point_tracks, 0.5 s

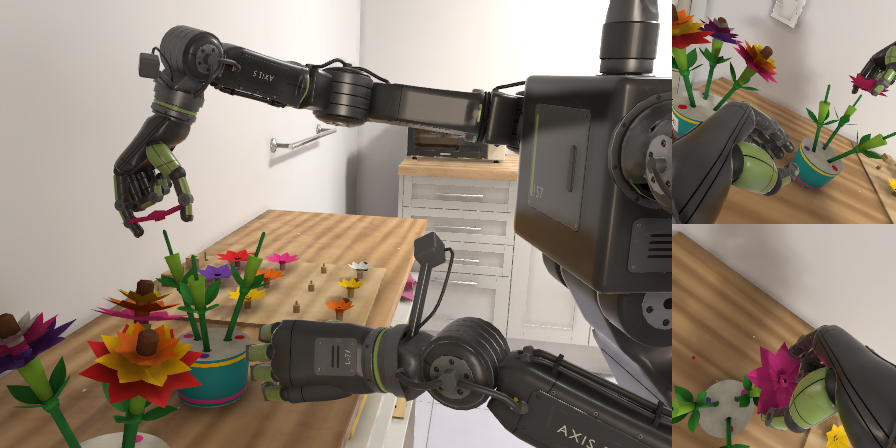R -233 -6 838, 29 96 2, -94 28 20, 38, tips 15 10 125, 15 82 125, 6 44 71, -10 41 63, -21 39 57. L -56 130 691, -36 18 91, 93 10 35, 11, tips 15 -34 124, 21 -60 125, 4 -60 125, -12 -60 122, -28 -62 109. Base. Camera 419, 1 -97 -23
0: (132.5, 131.8, 0.836)
1: (178.7, 212.6, 0.833)
2: (140.3, 224.8, 0.844)
3: (0.015, 0.010, 0.125)
4: (0.015, 0.082, 0.125)
5: (0.006, 0.044, 0.071)
6: (-0.010, 0.041, 0.063)
7: (-0.021, 0.039, 0.057)
10: (321.5, 340.8, 0.582)
11: (297.2, 342.8, 0.697)
12: (269.9, 341.9, 0.686)
13: (0.015, -0.034, 0.124)
14: (0.021, -0.060, 0.125)
15: (0.004, -0.060, 0.125)
16: (-0.012, -0.060, 0.122)
17: (-0.028, -0.062, 0.109)
base: (0.000, 0.000, 0.000)

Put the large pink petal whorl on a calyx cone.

0: (135.7, 141.2, 0.834)
1: (181.1, 222.5, 0.833)
2: (144.7, 233.8, 0.844)
3: (0.015, 0.012, 0.125)
4: (0.015, 0.080, 0.125)
10: (321.4, 340.7, 0.582)
11: (297.1, 343.0, 0.697)
12: (269.9, 342.1, 0.686)
14: (0.021, -0.059, 0.126)
